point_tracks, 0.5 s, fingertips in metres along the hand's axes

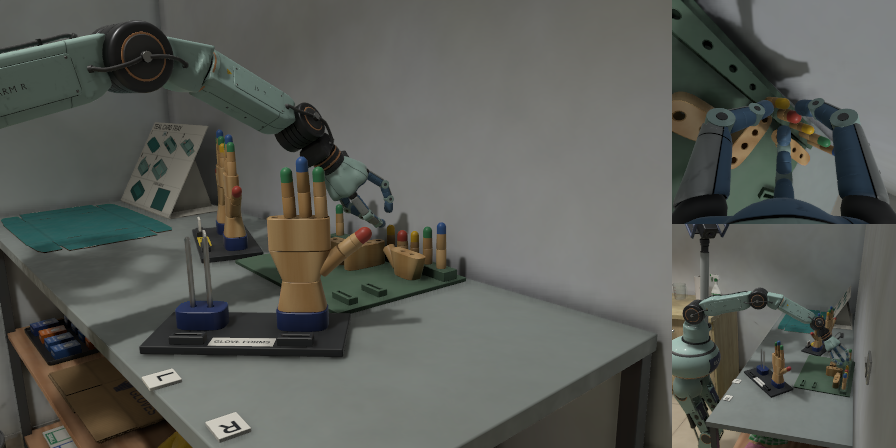R 88 -18 1247, 63 65 42, 68 -20 -71, 30, tips 0 -23 147, 20 12 147, -20 11 146. Base. Camera 372, -3 -97 -22
0: (341.5, 174.4, 1.197)
1: (369.2, 216.8, 1.265)
2: (386.8, 211.8, 1.230)
3 thumb: (0.000, -0.023, 0.147)
4 index: (0.020, 0.012, 0.147)
5 middle: (-0.020, 0.011, 0.146)
base: (0.000, 0.000, 0.000)

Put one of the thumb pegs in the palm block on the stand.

0: (351.4, 186.0, 1.210)
1: (378.3, 227.7, 1.277)
2: (396.0, 222.9, 1.242)
3 thumb: (0.000, -0.022, 0.147)
5 middle: (-0.019, 0.011, 0.146)
base: (0.000, 0.000, 0.001)
